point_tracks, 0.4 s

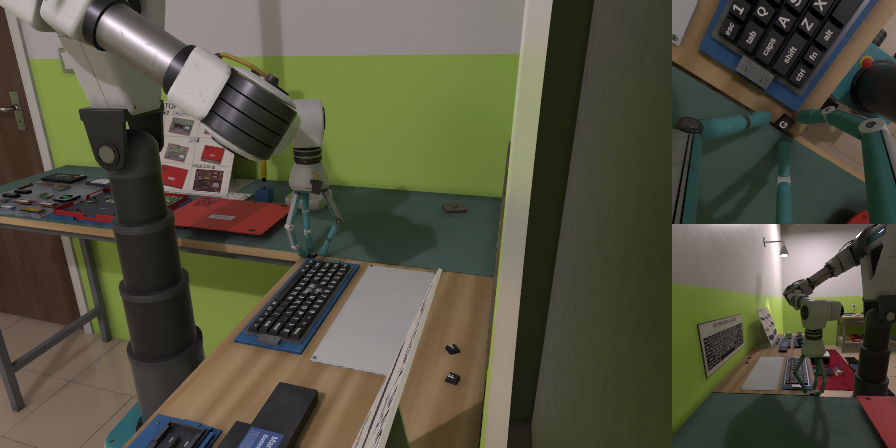R -53 58 1118, 3 93 36, -96 -7 25, 34, tips 0 -23 199, 21 11 200, -20 12 200. Base. Camera 474, -3 -93 -37
0: (308.9, 197.9, 1.074)
1: (322.8, 249.9, 1.111)
2: (299.9, 247.9, 1.125)
3: (0.000, -0.023, 0.199)
4: (0.021, 0.011, 0.200)
5: (-0.020, 0.012, 0.200)
base: (0.000, 0.000, 0.000)

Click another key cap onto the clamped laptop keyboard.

0: (308.9, 200.4, 1.076)
1: (322.2, 252.1, 1.114)
2: (300.6, 250.2, 1.126)
3: (0.000, -0.021, 0.199)
4: (0.018, 0.011, 0.199)
5: (-0.018, 0.010, 0.200)
